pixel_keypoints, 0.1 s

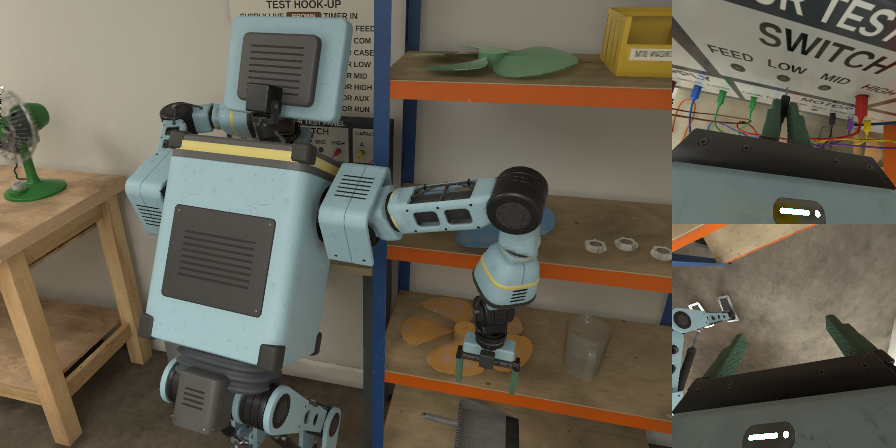R 353 374 1257, 3 90 43, 93 13 -35, 110. L -112 -235 1746, 21 38 90, 96 10 -27, 11. Base. Camera 1611, -3 -90 -44

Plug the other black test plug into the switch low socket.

R652673500 L454362500468391501462391499 B500500500
